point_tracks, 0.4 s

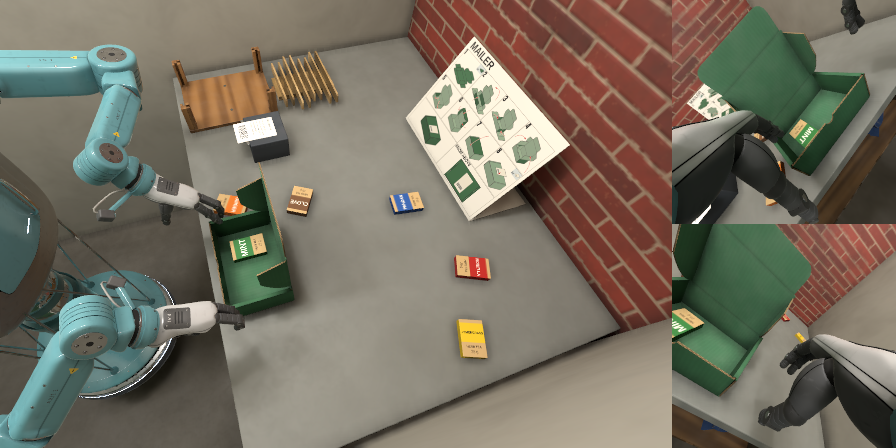R -233 197 682, 12 46 88, 97 -25 0, 66, tips 15 6 124, 22 87 125, 4 87 125. L -330 -10 812, -4 50 87, -99 7 -8, 96, tips 15 12 123, 21 -106 124, 4 -106 125. Base. Camera 1617, 5 -50 -87
0: (183.7, 309.9, 0.576)
1: (193.2, 330.2, 0.682)
2: (236.2, 319.2, 0.682)
3: (0.015, 0.006, 0.124)
4: (0.022, 0.087, 0.125)
5: (0.004, 0.087, 0.125)
10: (173.3, 188.5, 0.708)
11: (166.1, 220.4, 0.807)
12: (217.7, 217.1, 0.816)
13: (0.015, 0.012, 0.123)
14: (0.021, -0.106, 0.124)
15: (0.004, -0.106, 0.125)
base: (0.000, 0.000, 0.000)

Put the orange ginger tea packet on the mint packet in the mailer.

0: (183.7, 309.7, 0.576)
1: (193.0, 330.2, 0.682)
2: (236.3, 319.1, 0.682)
4: (0.022, 0.088, 0.125)
5: (0.004, 0.088, 0.125)
10: (190.6, 161.1, 0.767)
11: (182.1, 190.2, 0.871)
12: (228.6, 195.1, 0.871)
13: (0.015, 0.013, 0.123)
